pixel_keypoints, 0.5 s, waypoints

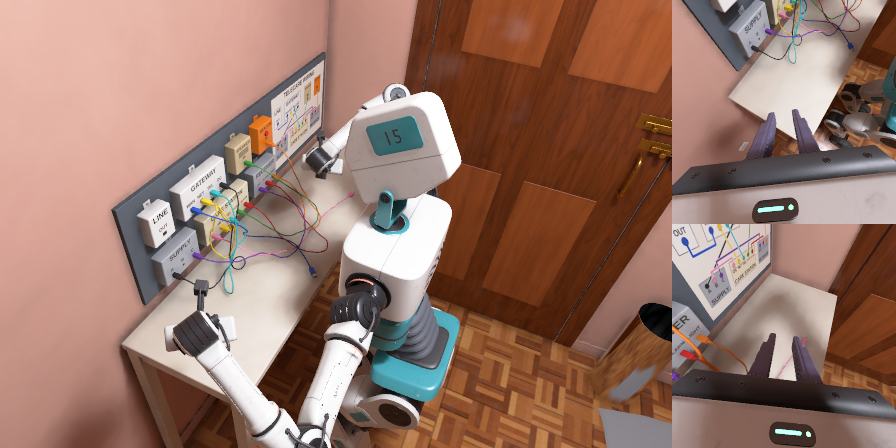R -32 -190 1618, 7 -2 100, 99 14 -7, 31. L -288 244 1037, -19 22 95, 97 -12 23, 31. Base. Camera 1117, 6 -75 -66

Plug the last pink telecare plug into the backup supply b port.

R498432607508436598518444588 L367661500 B500500500
